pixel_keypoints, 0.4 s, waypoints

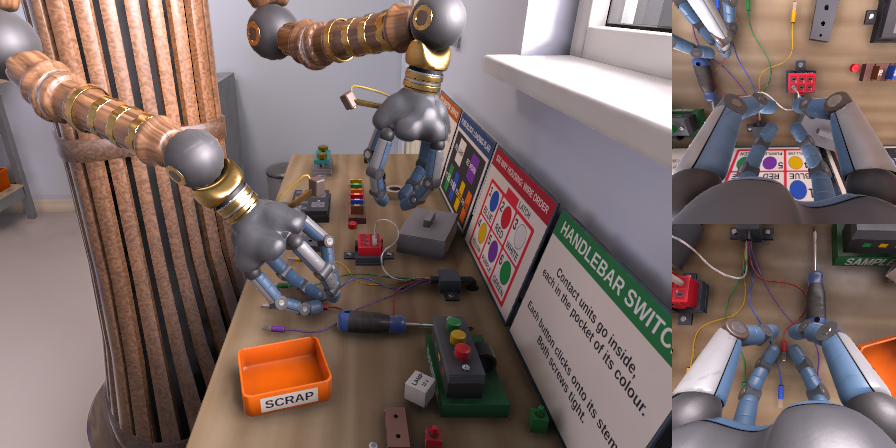R -22 108 756, 62 71 33, -56 70 -45, 28, tips 0 -24 179, 23 0 179, 0 23 179, -24 0 179. L 102 -52 827, -18 89 43, -67 -43 61, 38, tips 0 30 179, 28 0 179, 0 -28 179, -28 0 179. Base. Camera 1275, -1 -90 -43

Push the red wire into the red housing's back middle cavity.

R436531507492598502480620512t500509500i490500499m500491499r509500499 L574354500542442505572466495t500506500i508500500m500493500r492500500 B500500500
